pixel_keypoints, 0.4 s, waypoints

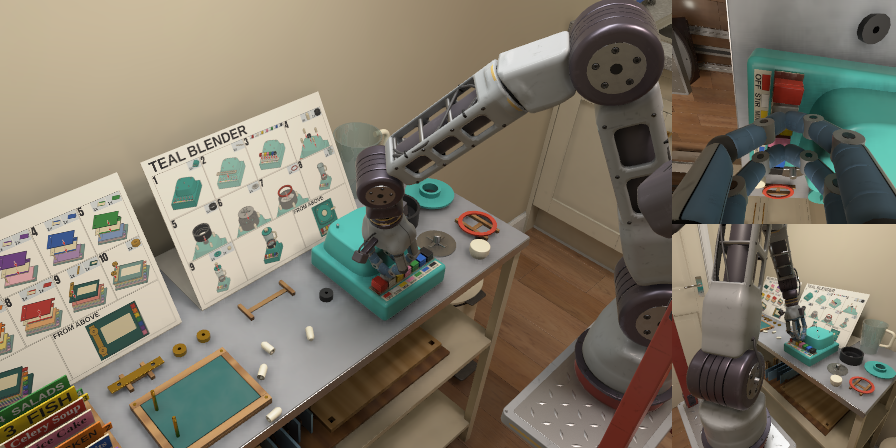R 109 76 1226, 16 60 79, -78 -41 47, 0, tips 18 -3 145, 18 7 146, -18 5 147, -18 -5 147. Base. Camera 924, 2 -77 -63

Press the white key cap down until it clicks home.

R548501495559561495550554495t500517491i500475487m500473484r500527484 B500500500
